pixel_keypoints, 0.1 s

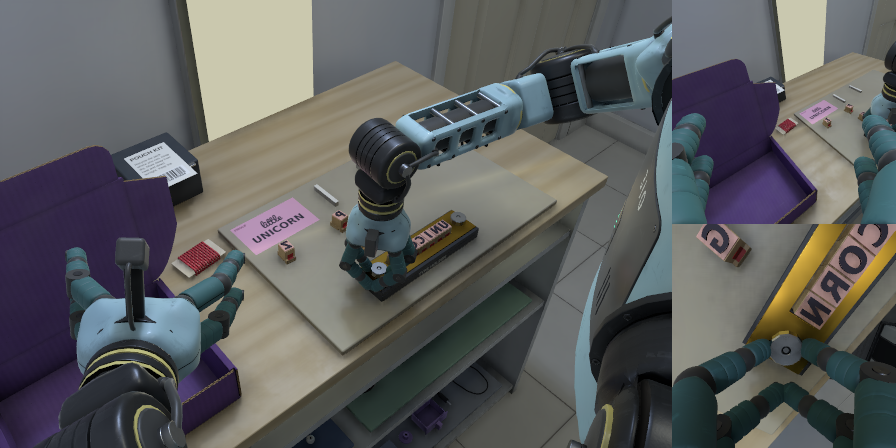R 57 75 900, -1 73 69, 96 20 -20, 18, tips 18 -16 131, 19 19 130, -19 5 127, -19 -5 127. L -154 48 533, -14 -39 91, 99 2 17, 112, tips 19 66 131, 19 -66 131, -19 -66 131, -19 66 131. Base. Camera 720, 1 -73 -68

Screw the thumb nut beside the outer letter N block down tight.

R541483500529570500544578500t500526486i500466481m500476484r500524484 L302705499399583499242581499 B500500500
